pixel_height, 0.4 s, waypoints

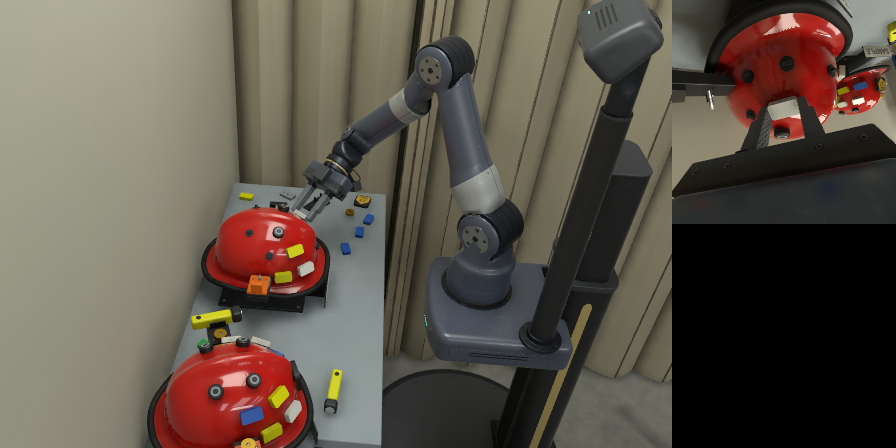R -31 950 1273, -56 57 -60, 73 0 -68, 37. Base. Camera 1125, 3 61 79, 100 -5 0

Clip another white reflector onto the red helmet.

R303211175500500500515 B500500500
